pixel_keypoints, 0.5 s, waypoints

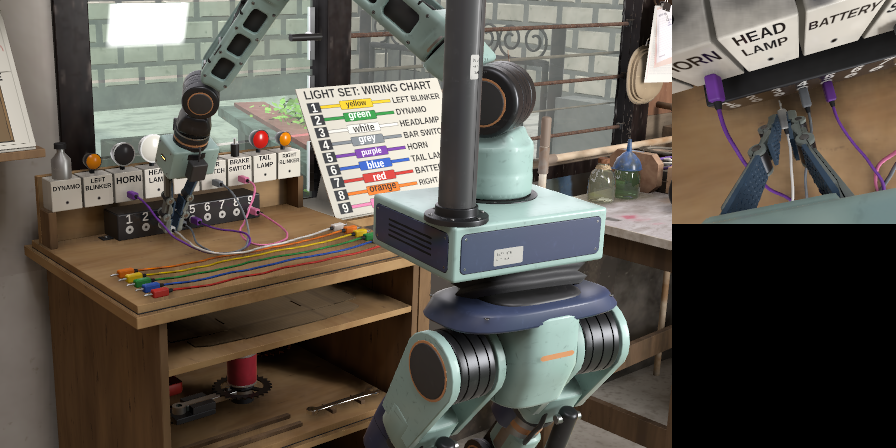R -313 -7 1839, -28 78 56, 79 -15 59, 12. Camera 530, 1 -97 -26

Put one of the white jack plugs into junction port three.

R344414508328491509338488505
